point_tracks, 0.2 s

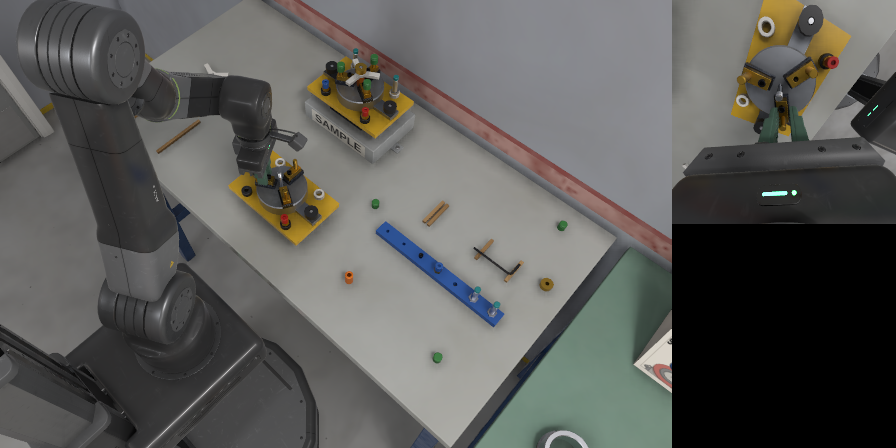R -148 -101 1157, 2 49 87, -23 85 -47, 15. Base. Camera 1068, -1 -49 -87
0: (255.1, 137.6, 1.052)
1: (265.7, 166.9, 1.165)
2: (260.8, 180.7, 1.149)
base: (0.000, 0.000, 0.000)

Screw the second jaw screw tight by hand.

0: (262.8, 138.6, 1.052)
1: (272.5, 168.2, 1.165)
2: (267.8, 181.6, 1.148)
